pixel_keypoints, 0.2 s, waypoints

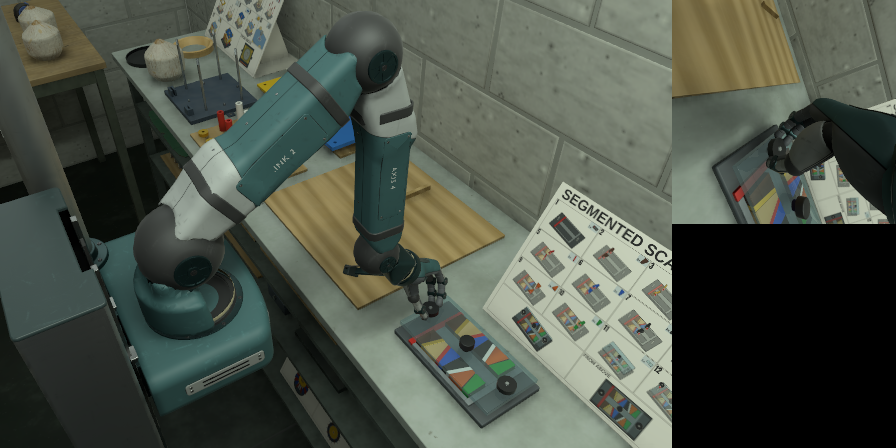R 182 158 1163, 28 84 46, 61 -53 59, 27, tips 15 24 125, 24 67 126, 7 66 126. Base. Camera 939, -2 -76 -65

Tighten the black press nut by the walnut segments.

R582547499588629505596616495t505543481i497485494m499481490 B500500500
